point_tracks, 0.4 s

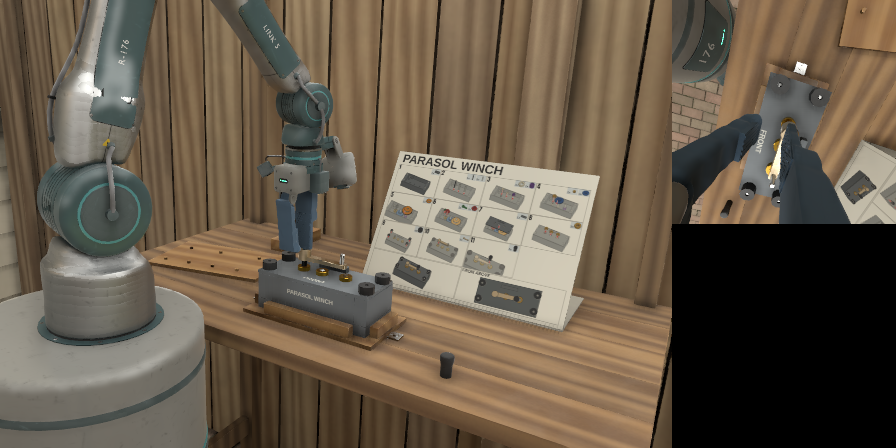R -61 34 1092, -3 96 28, 51 -22 83, 29. Base. Camera 465, 4 -96 -27
0: (302.2, 176.8, 1.059)
1: (293.6, 244.9, 1.072)
2: (308.5, 238.2, 1.113)
base: (0.000, 0.000, 0.000)

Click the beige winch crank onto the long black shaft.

0: (301.3, 184.5, 1.062)
1: (292.5, 252.4, 1.074)
2: (307.5, 245.5, 1.115)
